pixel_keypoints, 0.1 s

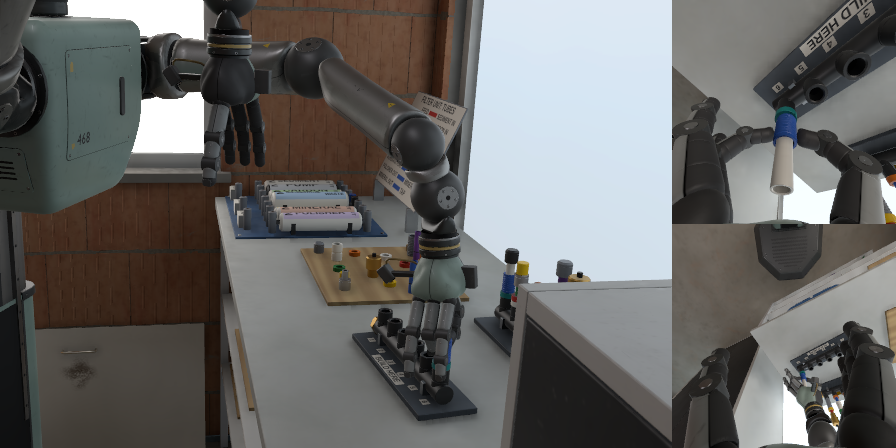R -149 -83 1073, -4 96 27, 20 -25 95, 126, tips 0 -75 145, 23 74 147, 0 74 147, -23 74 147. L 159 188 1143, 6 98 17, 47 -18 87, 21, tips 0 22 128, 23 -78 145, 0 -17 130, -23 -77 145. Base. Camera 573, 4 -96 -27

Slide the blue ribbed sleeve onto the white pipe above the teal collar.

R393279500374424500409396500 L603558497613667502600685491t500507501i500488493m500492500r500489494 B500500500
